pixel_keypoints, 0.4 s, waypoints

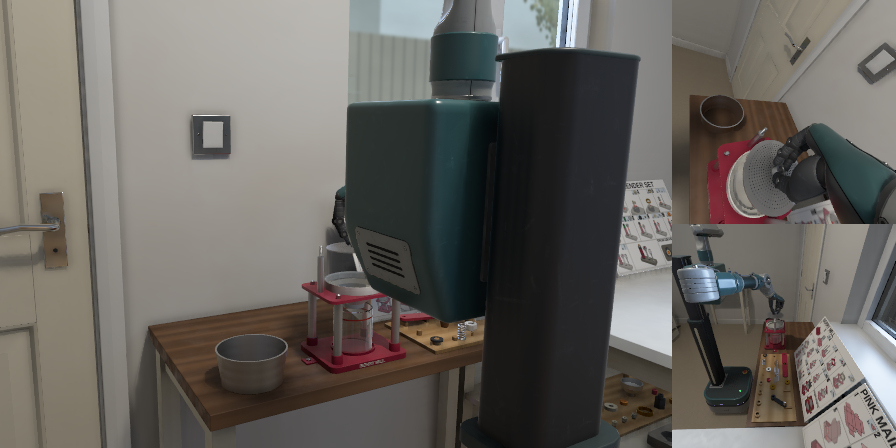R 36 25 1079, -2 98 18, -96 -6 26, 7, tips 15 34 124, 24 56 125, 6 57 125, -10 43 56, -22 42 51. Base. Camera 445, 2 -98 -18

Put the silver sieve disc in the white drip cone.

R518464507523558507512556505t501513496i498494498m500495497r500500500l501498501 B500500500
